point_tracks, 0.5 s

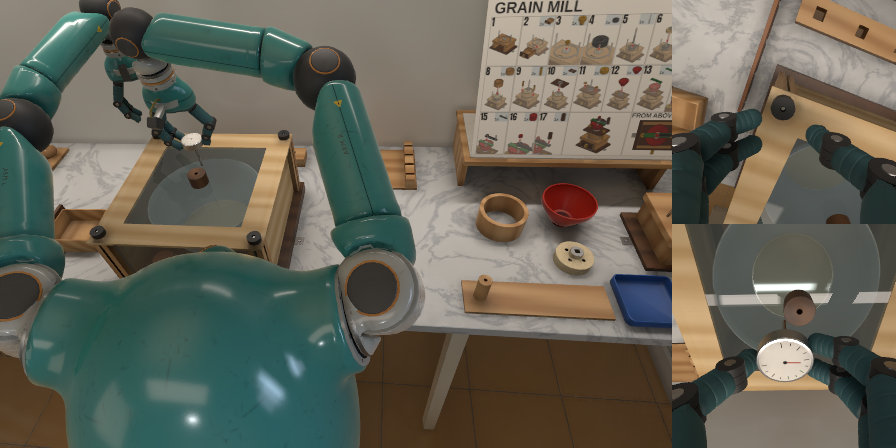R -288 -170 846, 8 52 85, -100 0 9, 36, tips 0 -27 145, 12 26 147, -12 25 147. L -446 -266 1001, 6 66 75, 98 -20 10, 34, tips 0 26 146, 12 -25 147, -12 -25 146. Base. Camera 1667, -6 -66 -75
0: (165.9, 91.2, 0.743)
1: (204.5, 137.9, 0.843)
2: (177.6, 138.3, 0.848)
3: (0.000, -0.027, 0.145)
4: (0.012, 0.026, 0.147)
5: (-0.012, 0.025, 0.147)
10: (124.8, 62.7, 0.911)
11: (158.3, 108.6, 1.003)
12: (135.0, 112.5, 0.998)
13: (0.000, 0.026, 0.146)
14: (0.012, -0.025, 0.147)
15: (-0.012, -0.025, 0.146)
base: (0.000, 0.000, 0.000)

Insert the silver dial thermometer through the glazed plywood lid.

0: (159.2, 92.8, 0.750)
1: (194.2, 138.9, 0.851)
2: (174.4, 139.4, 0.854)
3: (0.000, -0.013, 0.141)
4: (0.012, 0.016, 0.144)
5: (-0.012, 0.015, 0.144)
10: (125.0, 62.8, 0.911)
11: (158.5, 108.6, 1.004)
12: (135.1, 112.6, 0.998)
